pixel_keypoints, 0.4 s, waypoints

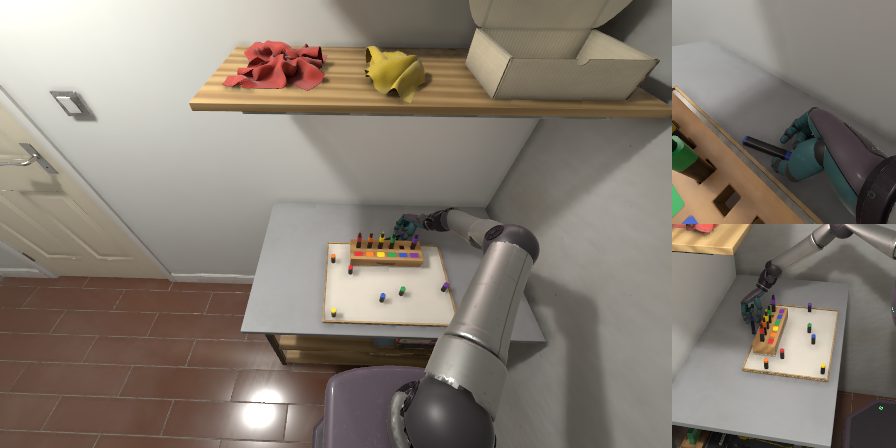R 252 43 1075, -44 69 58, -31 -72 62, 14, tips 15 26 124, 15 68 126, 6 43 75, -10 40 66, -21 39 59. Base. Camera 868, 0 -65 -76

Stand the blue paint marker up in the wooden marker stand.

R578486508562520512559514505t500500500i500500500m500500500r500500500l500500500 B500500500
